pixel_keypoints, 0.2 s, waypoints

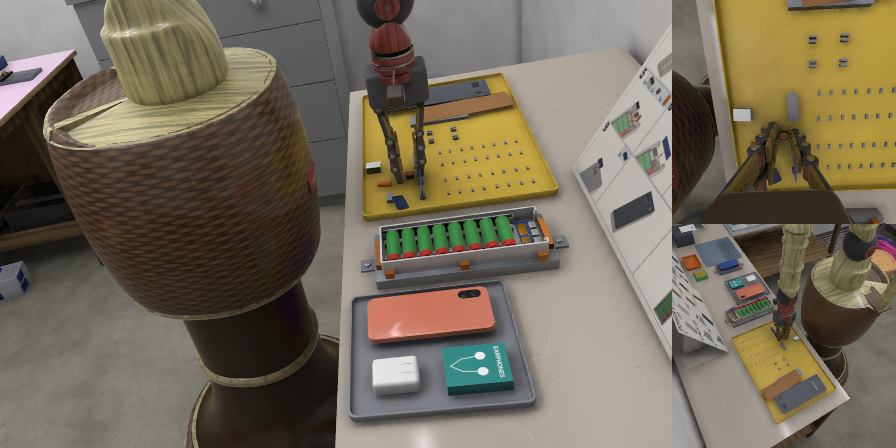R 122 -98 1005, 19 79 58, 98 -13 -14, 21. Camera 1314, -19 -79 -58

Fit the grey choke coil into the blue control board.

R562309496
